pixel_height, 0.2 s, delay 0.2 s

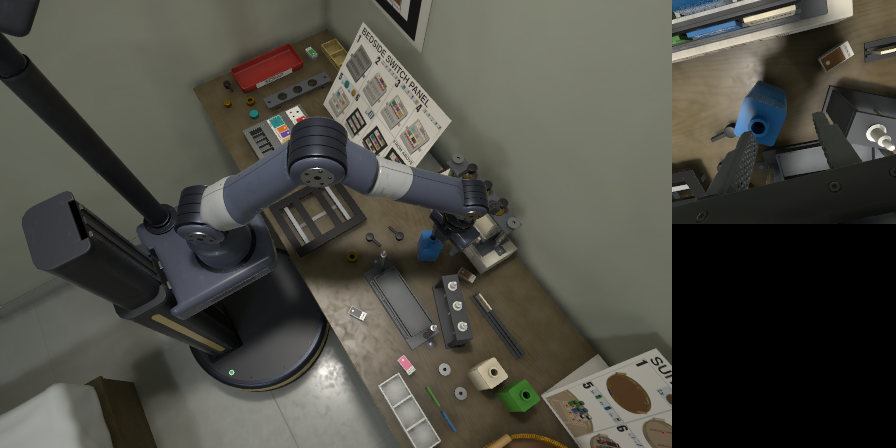R 248 971 391, 0 100 0, 57 1 -82, 57. Base. Camera 1122, -2 91 41, 100 3 0

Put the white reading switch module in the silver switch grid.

R473263109500472499500 B500500500
